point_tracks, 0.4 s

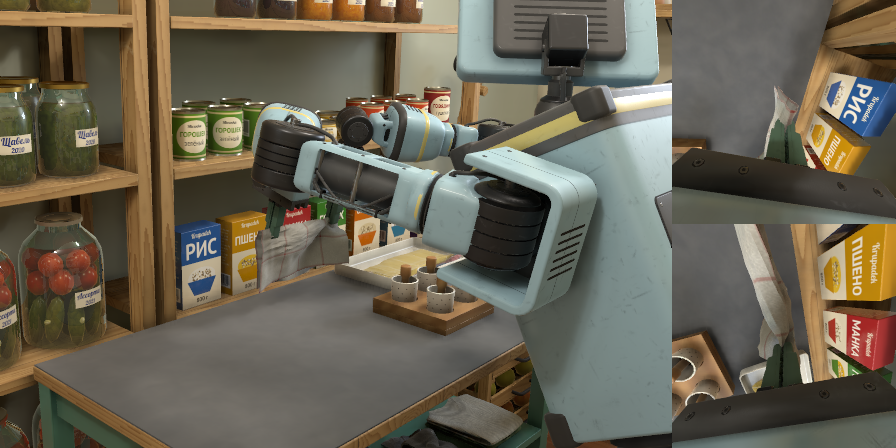R -9 -15 1678, -22 89 40, -72 -43 54, 2. L -126 14 1545, -22 89 41, -72 -43 55, 2. Base. Camera 575, 3 -97 -25
0: (343.6, 165.0, 1.630)
1: (334.7, 218.3, 1.672)
2: (327.3, 214.0, 1.684)
10: (283.1, 174.8, 1.496)
11: (267.6, 227.6, 1.551)
12: (275.0, 232.4, 1.539)
base: (0.000, 0.000, 0.000)

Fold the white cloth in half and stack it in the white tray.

0: (343.6, 165.2, 1.630)
1: (334.4, 218.3, 1.673)
2: (327.7, 214.4, 1.684)
10: (282.8, 174.9, 1.496)
11: (267.1, 227.5, 1.551)
12: (274.9, 232.6, 1.538)
base: (0.007, -0.070, -0.001)
